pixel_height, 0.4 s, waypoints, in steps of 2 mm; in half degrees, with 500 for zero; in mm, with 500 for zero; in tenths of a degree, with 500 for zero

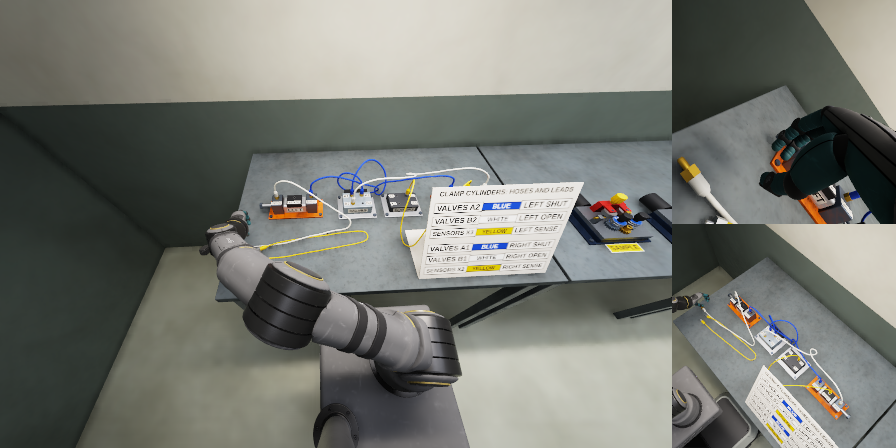R -290 598 416, 2 97 24, -20 -23 95, 24, tips 13 21 104, 20 58 105, 5 58 105. Base. Camera 1544, 0 81 59, 100 0 0

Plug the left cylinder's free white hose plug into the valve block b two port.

R243239454482513545501t500499500i500500500m500500500 B500500500
